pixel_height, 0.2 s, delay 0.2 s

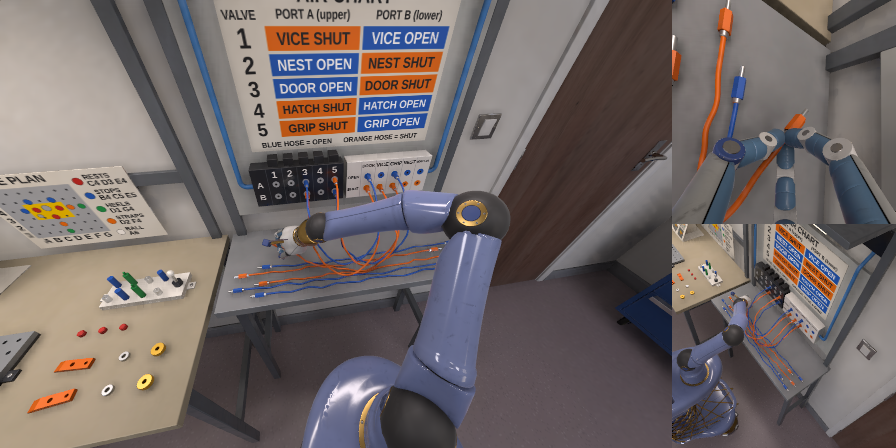R -183 551 517, -57 71 41, 21 -36 91, 2, tips 0 -7 147, 7 5 147, -8 7 147. Base. Head -10 41. Camera 617, 0 66 75, 100 0 0

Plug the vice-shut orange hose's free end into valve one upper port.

R274230151502534502498t500510494i500500500m514490491 B500500500
